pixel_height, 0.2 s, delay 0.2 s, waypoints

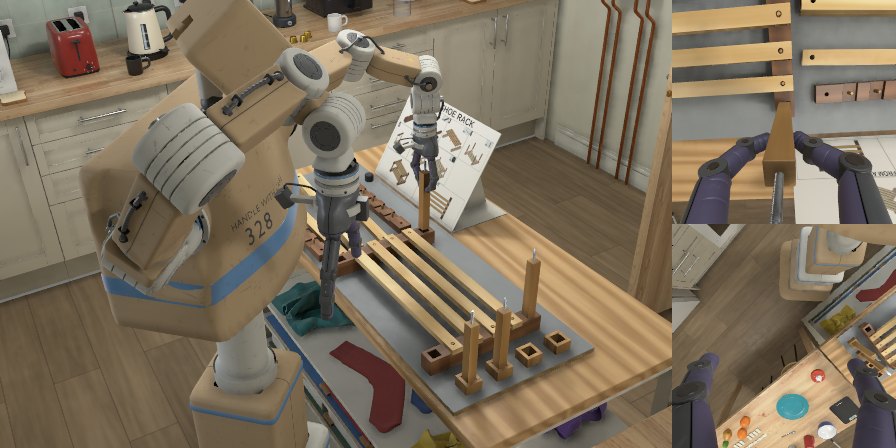R -22 635 874, 0 100 0, 29 0 96, 126, tips 0 -74 146, 0 74 147. L 182 973 1731, 0 100 -2, -45 2 89, 15, tips 0 14 145, 0 -17 145. Base. Camera 1161, -3 53 85, 100 5 0

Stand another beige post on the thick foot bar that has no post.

R341277526500500500500i500500500 L423187180499501500486t500471484i500543472 B500500500
